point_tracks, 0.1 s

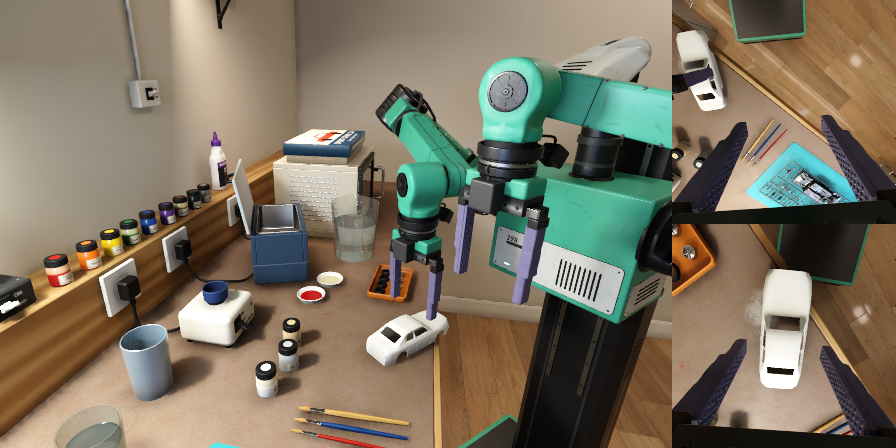R 143 144 726, 2 92 38, 59 30 -75, 80. L 198 69 503, 0 93 36, 53 30 -79, 80. Camera 483, 0 -93 -36
0: (415.2, 242.0, 0.680)
1: (392.8, 288.9, 0.764)
2: (432.4, 312.9, 0.689)
10: (502.4, 186.7, 0.460)
11: (523.6, 293.9, 0.464)
12: (457.8, 261.9, 0.543)

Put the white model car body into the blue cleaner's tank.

0: (414.9, 249.4, 0.687)
1: (392.9, 295.6, 0.769)
2: (432.3, 319.8, 0.694)
10: (502.7, 186.6, 0.460)
11: (523.8, 293.9, 0.464)
12: (458.0, 261.8, 0.543)
